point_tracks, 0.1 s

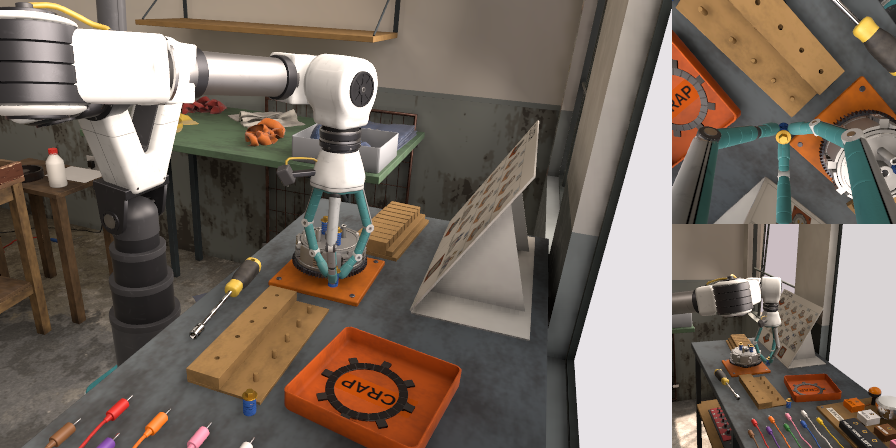R -4 77 831, -4 92 40, 11 -39 91, 13, tips 0 -13 199, 11 6 199, -11 6 199. Base. Camera 482, 4 -92 -40
0: (336.1, 201.0, 0.784)
1: (331.5, 276.6, 0.817)
2: (333.9, 266.9, 0.846)
3: (0.000, -0.013, 0.199)
4: (0.011, 0.006, 0.199)
5: (-0.011, 0.006, 0.199)
base: (0.000, 0.000, 0.000)

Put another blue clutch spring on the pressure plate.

0: (339.8, 174.3, 0.803)
1: (339.5, 247.3, 0.843)
2: (333.3, 242.4, 0.859)
3: (0.000, -0.009, 0.197)
4: (0.005, 0.002, 0.197)
5: (-0.005, 0.003, 0.198)
